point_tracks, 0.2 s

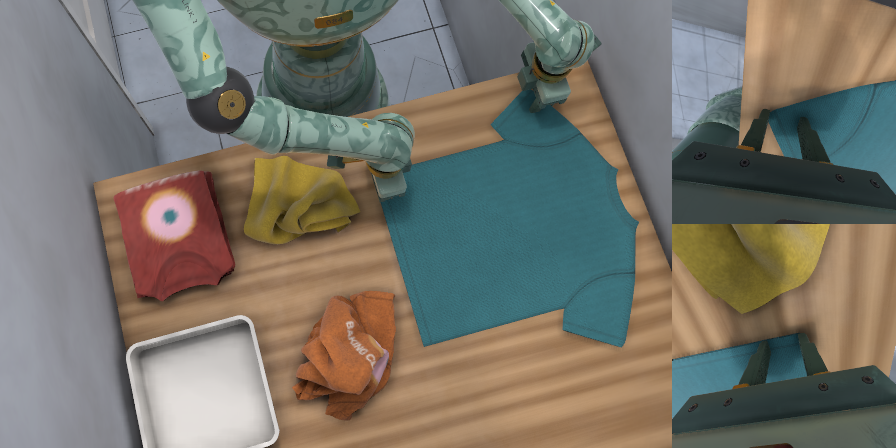R 84 -76 1347, 1 26 97, -26 -93 25, 40. L 377 -247 1389, 1 24 97, 26 94 -24, 40. Base. Camera 1302, -1 -25 -97
0: (384.0, 160.4, 1.231)
1: (384.7, 197.2, 1.340)
2: (375.7, 167.6, 1.355)
10: (548.4, 66.5, 1.273)
11: (535.8, 108.8, 1.382)
12: (525.9, 80.8, 1.396)
base: (0.000, 0.000, 0.000)

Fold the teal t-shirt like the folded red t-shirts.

0: (384.0, 161.1, 1.234)
1: (384.6, 197.8, 1.342)
2: (375.7, 168.3, 1.357)
10: (547.9, 67.3, 1.275)
11: (535.5, 109.4, 1.385)
12: (525.5, 81.5, 1.399)
